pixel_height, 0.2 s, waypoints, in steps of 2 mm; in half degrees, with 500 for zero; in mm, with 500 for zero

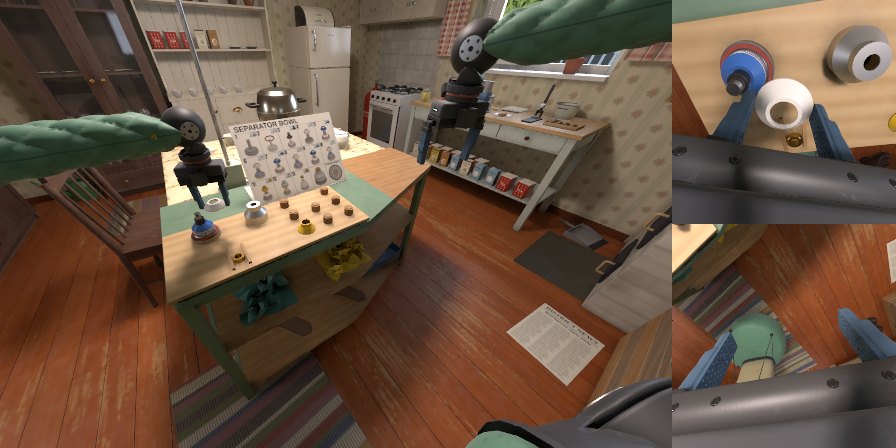R 265 209 535, 0 100 0, 97 0 23, 110. L -354 354 551, 0 100 0, 97 0 22, 59. Camera 1263, 0 62 79, 100 0 0

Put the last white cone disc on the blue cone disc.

R443155527500500500500 L197205452500500500494
